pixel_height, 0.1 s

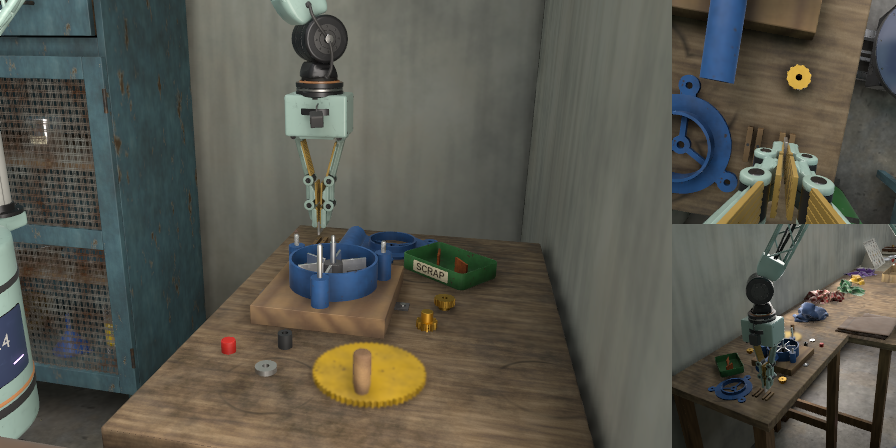R -29 343 1157, 0 100 0, -98 0 19, 2. Base. Camera 407, 0 30 95, 100 -1 0

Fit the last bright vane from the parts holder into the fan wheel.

R322198105500486500498 B500500500
